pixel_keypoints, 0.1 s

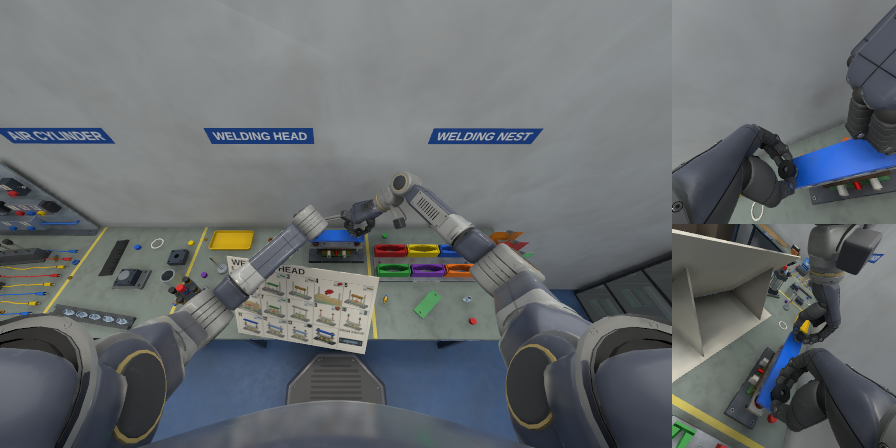R 81 26 775, 0 57 82, -100 1 0, 21, tips 16 30 124, 23 65 125, 6 66 125, -9 40 58, -21 40 52. L -75 26 775, 1 58 81, 25 79 -57, 21, tips 14 -29 124, 24 -65 125, 6 -65 125, -10 -40 59, -21 -40 53. Base. Head 0 54. Camera 822, 0 -58 -81

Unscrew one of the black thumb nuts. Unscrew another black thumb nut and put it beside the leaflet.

R526476499529507505515512493t500498500i500501500m500501500r500499501l500499501 L474476499481517498473502501t500502500i500498500m501498500r500500501l500500501 B500500500
